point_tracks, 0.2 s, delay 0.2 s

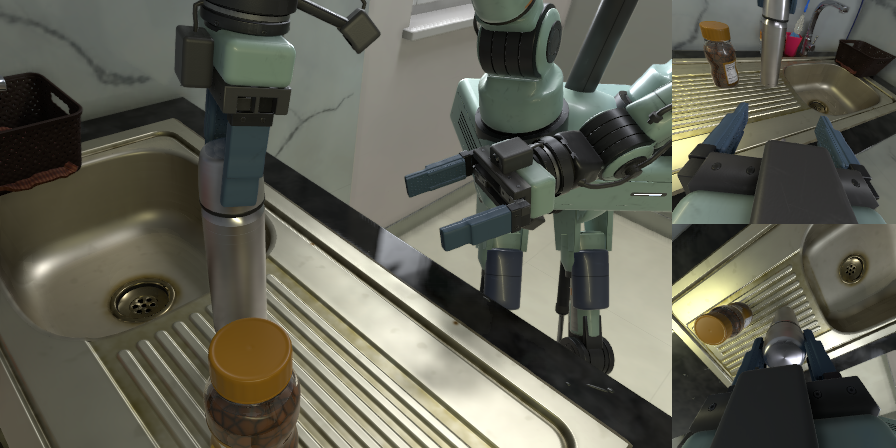R -91 -44 437, -20 82 53, -41 -56 72, 53. L 110 -18 581, -94 33 -5, -25 -59 77, 94. Camera 1235, 7 -80 -59
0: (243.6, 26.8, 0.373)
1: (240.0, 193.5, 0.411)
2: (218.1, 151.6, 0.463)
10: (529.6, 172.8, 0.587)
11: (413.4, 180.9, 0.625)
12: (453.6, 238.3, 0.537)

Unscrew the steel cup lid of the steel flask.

0: (292.0, 22.1, 0.394)
1: (278.1, 177.6, 0.436)
2: (263.1, 143.4, 0.483)
10: (529.7, 172.5, 0.587)
11: (413.6, 180.6, 0.625)
12: (453.7, 238.0, 0.537)
